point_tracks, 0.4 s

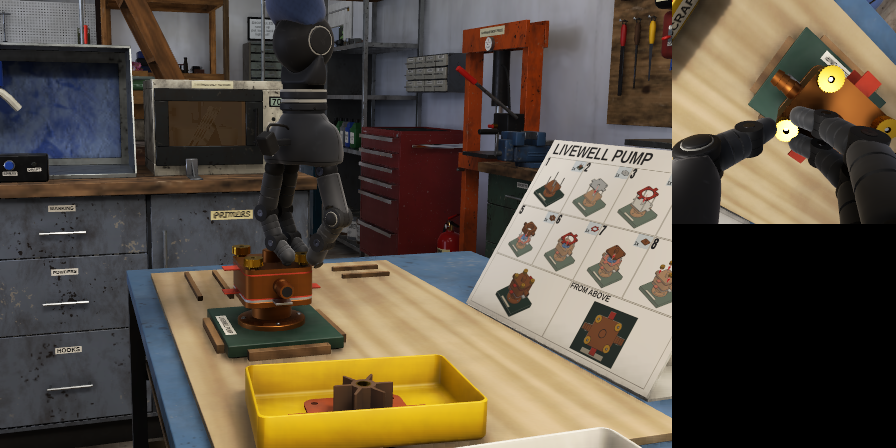R -42 33 1019, 0 99 16, -80 -10 60, 12, tips 0 -19 176, 15 15 177, -15 16 177. Base. Camera 331, 1 -99 -16
0: (302.8, 155.9, 0.999)
1: (312.6, 249.6, 1.009)
2: (293.7, 246.6, 1.028)
3: (0.000, -0.019, 0.176)
4: (0.015, 0.015, 0.177)
5: (-0.015, 0.016, 0.177)
base: (0.000, 0.000, 0.000)

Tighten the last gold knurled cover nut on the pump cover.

0: (301.4, 156.3, 0.999)
1: (302.3, 250.0, 1.008)
2: (300.7, 247.0, 1.028)
3: (0.000, -0.011, 0.173)
4: (0.015, 0.012, 0.176)
5: (-0.015, 0.011, 0.176)
